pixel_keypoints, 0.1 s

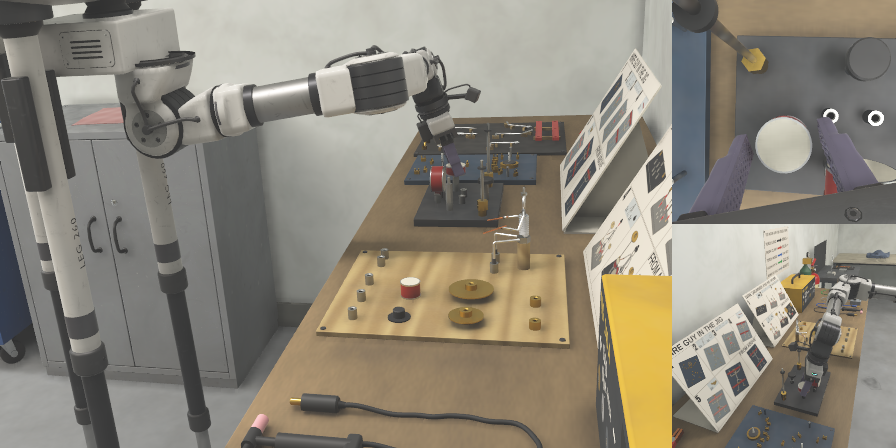R 250 -122 1610, 39 87 32, 1 34 -94, 54. Base. Camera 521, -8 -94 -34

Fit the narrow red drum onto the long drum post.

R598329498615401498620415498 B500500500
